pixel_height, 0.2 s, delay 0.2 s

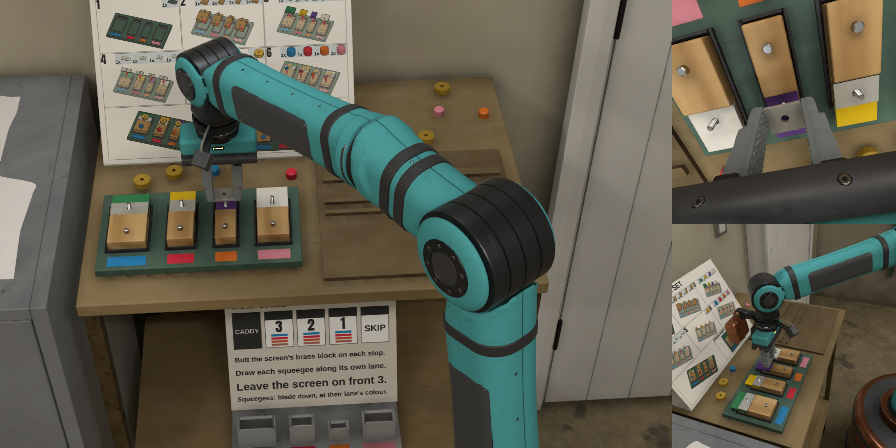R -180 1149 1284, 0 100 0, -100 0 -6, 31. Camera 1211, 0 69 73, 100 1 0

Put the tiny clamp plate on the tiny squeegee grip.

R224192060500500500469
